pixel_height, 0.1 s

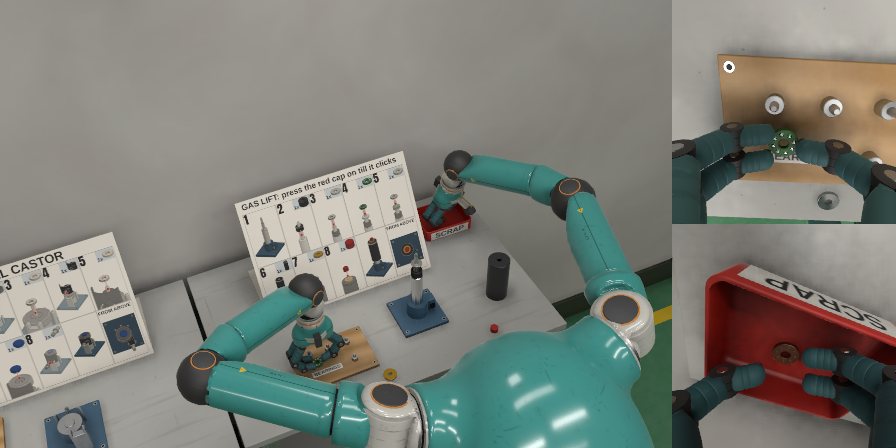R 162 1382 1492, -14 94 31, -73 12 -68, 28, tips 0 -23 130, 12 22 131, -12 22 130. L -156 1383 1037, 0 100 -1, 93 0 37, 16, tips 0 18 129, 12 -15 131, -12 -15 131. Base. Camera 1404, -6 68 73, 100 8 0

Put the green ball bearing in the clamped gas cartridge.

R441205051500500500501t500500500i500500500m500500500 L319351051500500500485t500494498i500505498m500504498
